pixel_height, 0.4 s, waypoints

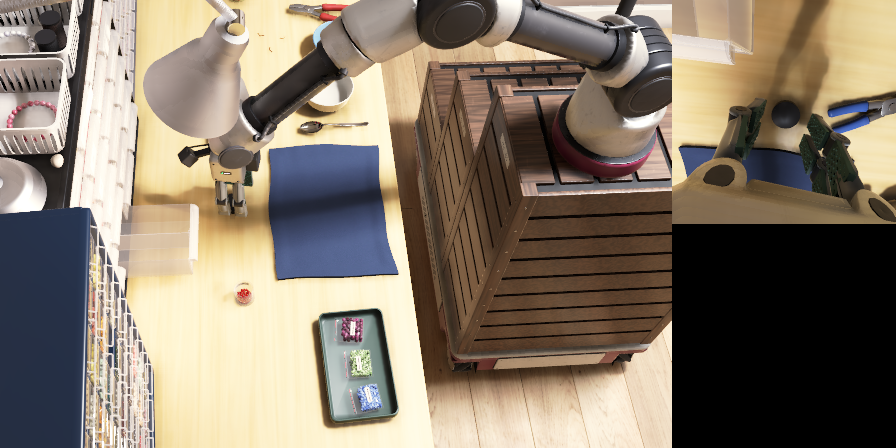R -131 1210 826, 1 100 0, 10 0 99, 56. Camera 1250, 4 84 53, 100 -4 0

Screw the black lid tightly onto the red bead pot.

R233200013499500502501
